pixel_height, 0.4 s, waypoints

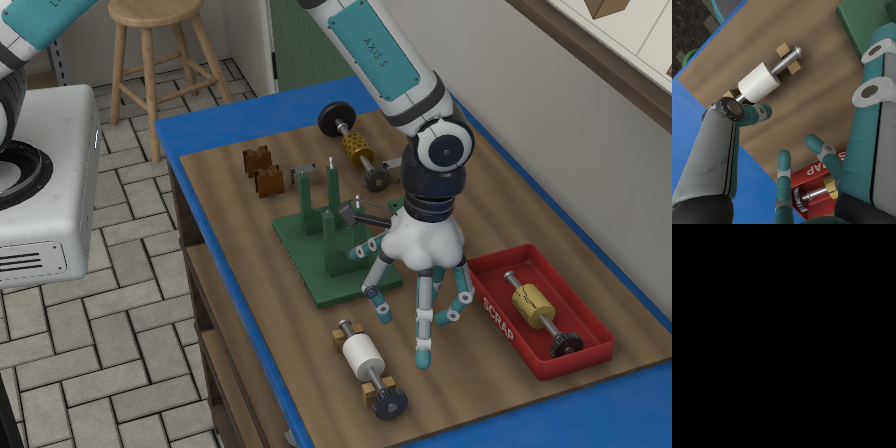R 46 894 1058, -14 99 -5, 93 14 33, 56, tips 0 -37 147, 113 -37 129, 21 29 147, -21 29 146, -112 -36 130. Base. Camera 986, -3 58 81, 100 6 0

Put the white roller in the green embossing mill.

R363324091497500507499t500500500i500500500m500501499r500500500l499500499 B500500500
